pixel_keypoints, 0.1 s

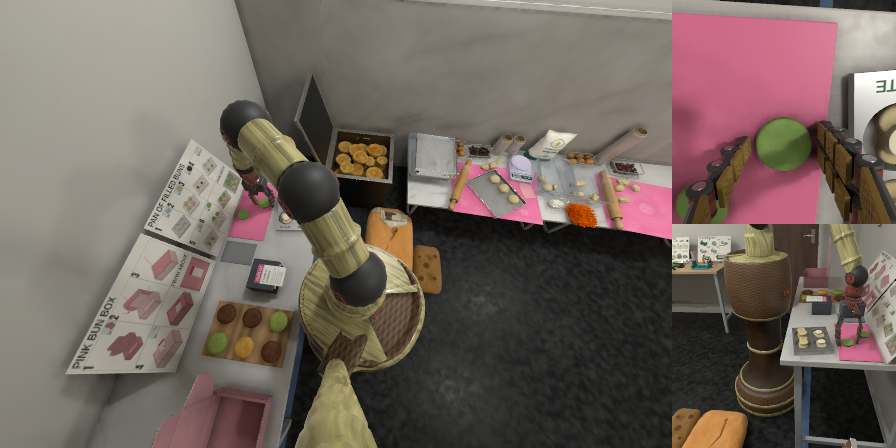R -348 -108 1169, 0 44 90, 100 3 -2, 68. Base. Camera 1033, 0 -44 -90

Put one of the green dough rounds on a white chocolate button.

R420444500423465499433466500 B500500500
